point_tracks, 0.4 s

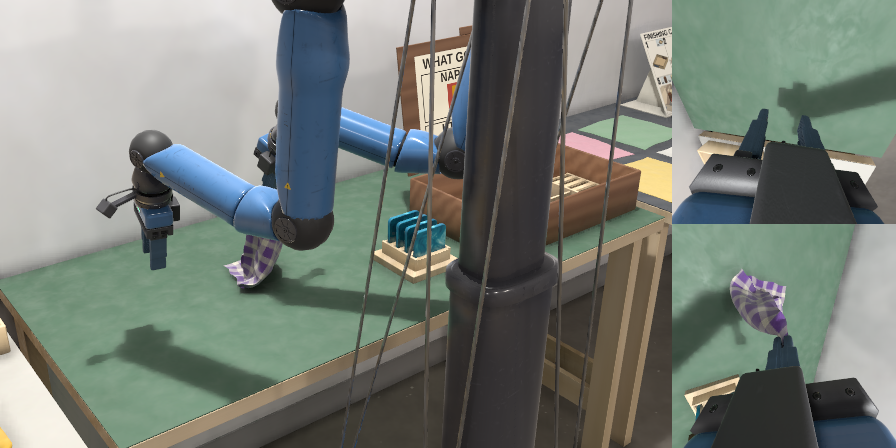R -139 -75 1725, -27 63 72, -70 -65 30, 2. L -341 57 1545, -11 82 57, 42 55 -72, 44. Base. Camera 1678, -1 -91 -42
0: (281.5, 147.3, 1.638)
1: (272.1, 190.7, 1.721)
2: (265.0, 184.0, 1.728)
10: (151.8, 200.3, 1.476)
11: (157.8, 263.4, 1.522)
12: (148.7, 243.7, 1.568)
base: (0.000, 0.000, 0.000)

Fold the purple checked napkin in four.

0: (299.5, 165.7, 1.624)
1: (289.7, 209.3, 1.706)
2: (282.2, 202.3, 1.713)
